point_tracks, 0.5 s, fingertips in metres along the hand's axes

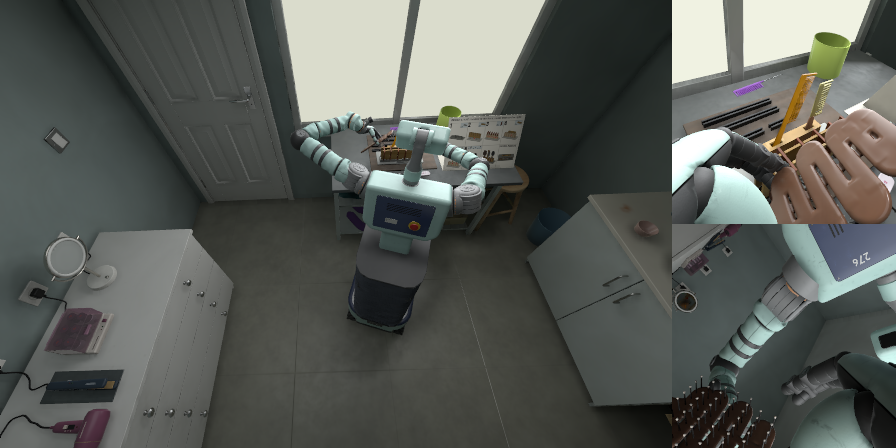R 329 -443 1458, -90 -43 6, -33 58 -75, 80, tips 12 -7 104, 18 85 105, 4 86 105. L 228 -443 1488, 66 69 30, -26 58 -77, 65, tips 13 0 105, 18 -81 107, 3 -74 105. Base. Camera 1996, -4 -57 -82
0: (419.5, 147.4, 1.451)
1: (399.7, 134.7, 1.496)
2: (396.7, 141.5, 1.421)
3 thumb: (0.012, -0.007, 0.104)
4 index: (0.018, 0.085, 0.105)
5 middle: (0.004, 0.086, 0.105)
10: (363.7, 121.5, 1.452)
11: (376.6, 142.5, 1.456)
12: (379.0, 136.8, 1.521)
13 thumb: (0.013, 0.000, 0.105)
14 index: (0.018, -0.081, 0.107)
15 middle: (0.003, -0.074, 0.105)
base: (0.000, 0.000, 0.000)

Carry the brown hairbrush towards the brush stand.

0: (419.4, 147.8, 1.450)
1: (399.8, 134.2, 1.489)
2: (396.6, 142.1, 1.418)
3 thumb: (0.012, -0.007, 0.105)
4 index: (0.017, 0.085, 0.106)
10: (363.7, 121.5, 1.452)
11: (376.8, 141.9, 1.461)
12: (378.8, 137.3, 1.515)
13 thumb: (0.013, -0.011, 0.106)
14 index: (0.017, -0.075, 0.108)
15 middle: (0.004, -0.070, 0.105)
